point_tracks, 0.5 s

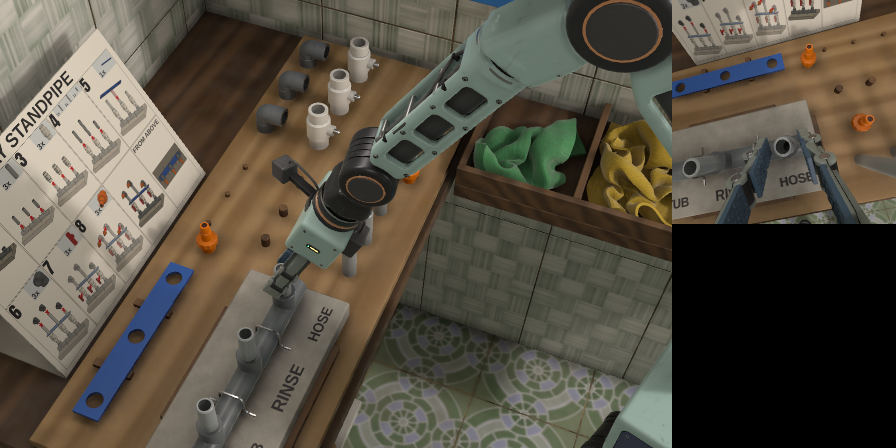R -70 64 1245, -40 45 80, 36 -72 59, 38. Base. Camera 1156, 0 -63 -78
0: (316.8, 230.6, 1.149)
1: (274.2, 286.7, 1.228)
2: (291.2, 254.5, 1.262)
base: (0.000, 0.000, 0.000)

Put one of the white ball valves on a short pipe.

0: (318.7, 167.3, 1.115)
1: (274.3, 226.1, 1.197)
2: (294.9, 195.8, 1.230)
